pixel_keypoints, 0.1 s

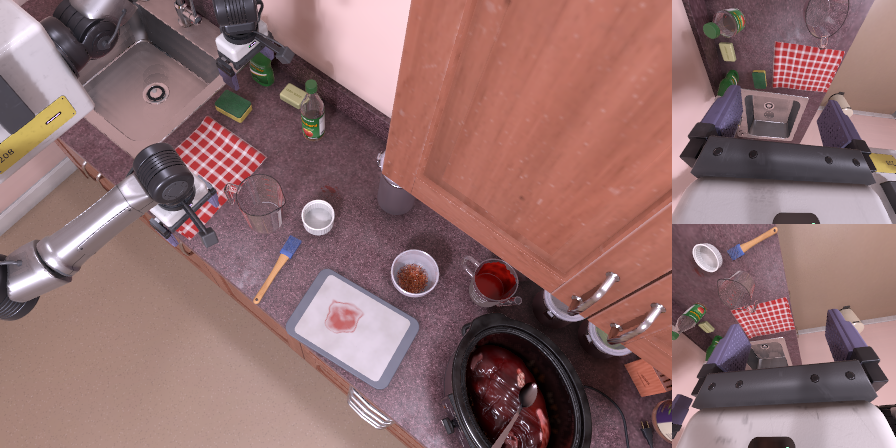R -273 -13 1041, -1 39 92, -65 70 -30, 94. L -182 -329 1160, 0 39 92, -65 70 -30, 94. Base. Camera 1424, 1 -39 -92

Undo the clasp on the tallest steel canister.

hold
